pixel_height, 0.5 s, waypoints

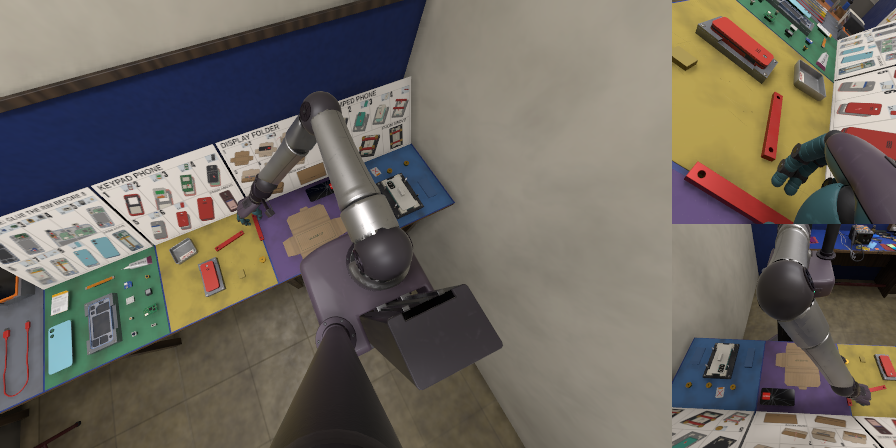R -351 887 363, -4 100 -2, -92 -4 -40, 32, tips 15 23 125, 24 70 126, 6 70 125, -10 40 66, -21 39 59. Base. Camera 933, 0 93 36, 100 0 0

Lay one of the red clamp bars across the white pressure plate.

R255221015500501499492t500506499i500495500m500497500r499500500l500500500 B500500500
